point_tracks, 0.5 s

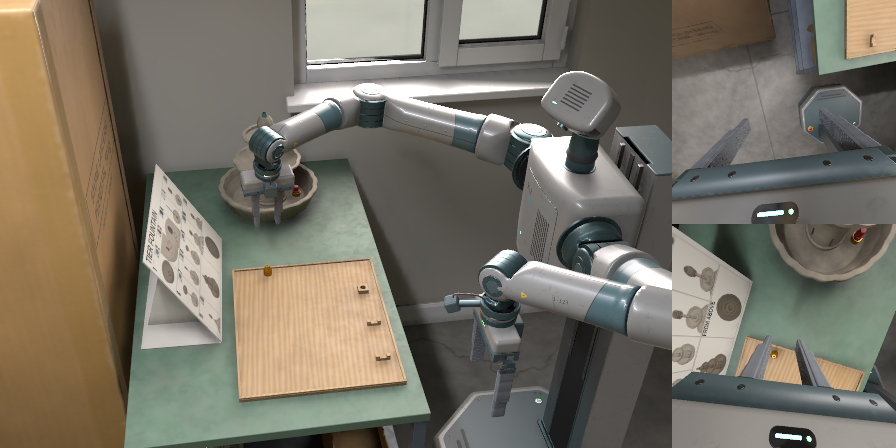R -182 -11 2043, -7 69 72, 95 -16 25, 44. L 285 298 1460, 0 81 58, -12 -58 81, 128. Base. Camera 1321, 0 -82 -58
0: (266.3, 185.7, 1.957)
1: (254.2, 220.7, 2.035)
2: (277.8, 216.8, 2.051)
10: (493.9, 334.4, 1.390)
11: (475.6, 353.0, 1.519)
12: (497.7, 411.2, 1.400)
base: (0.000, 0.000, 0.000)

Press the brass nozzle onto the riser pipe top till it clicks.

0: (264.1, 219.7, 1.952)
1: (253.6, 254.7, 2.029)
2: (277.8, 251.7, 2.039)
10: (494.0, 334.5, 1.390)
11: (475.7, 353.0, 1.519)
12: (497.7, 411.2, 1.400)
